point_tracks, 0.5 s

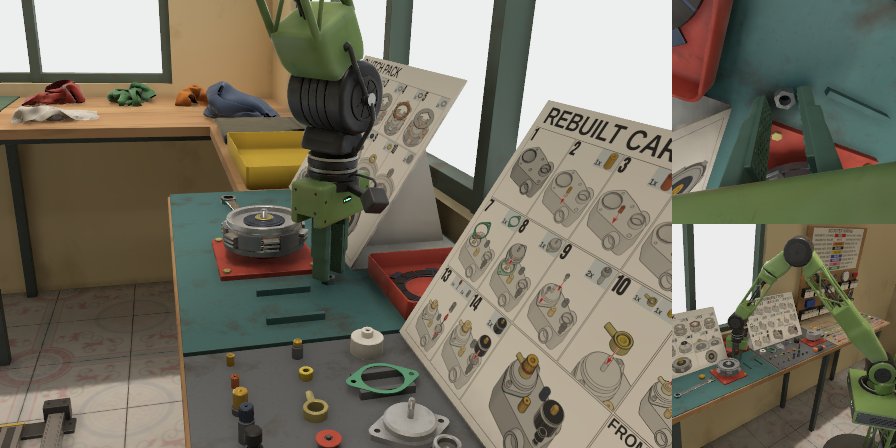R -10 71 826, -4 94 33, -57 25 -79, 25. Base. Camera 1154, 4 -94 -33
0: (330.8, 189.7, 0.787)
1: (337.1, 270.3, 0.844)
2: (317.7, 281.0, 0.809)
base: (0.000, 0.000, 0.000)

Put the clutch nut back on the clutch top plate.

0: (330.2, 196.4, 0.790)
1: (336.7, 276.3, 0.847)
2: (317.3, 287.3, 0.811)
